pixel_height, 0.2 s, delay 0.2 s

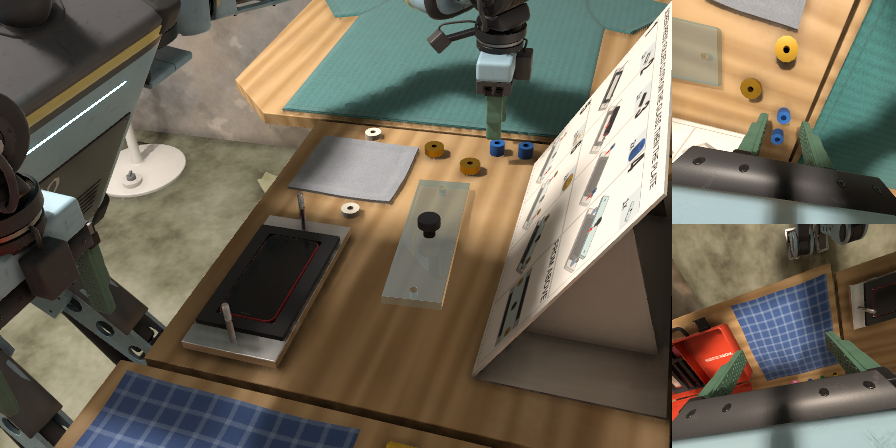R -276 443 448, 0 100 0, 43 0 91, 110. L 184 582 992, -1 100 0, 29 0 96, 44. Camera 635, -6 60 80, 100 9 0

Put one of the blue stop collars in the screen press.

R054346192 L496124049500500499500
